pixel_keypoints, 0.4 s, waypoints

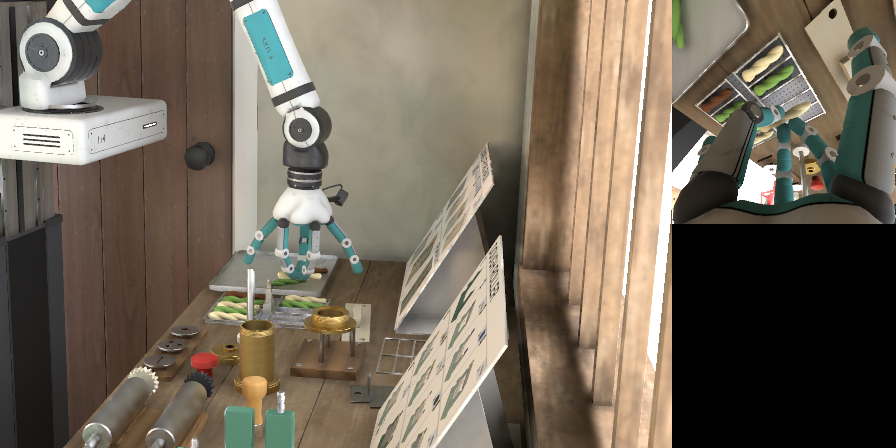R -63 80 1860, -6 97 23, -11 23 -97, 11, tips 0 -13 147, 97 -32 140, 8 11 146, -8 11 146, -98 -31 141. Base. Camera 1423, 2 -97 -24

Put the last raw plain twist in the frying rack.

R467471501463568498462572503t500505498i500500500m499496499r502497499l499500500
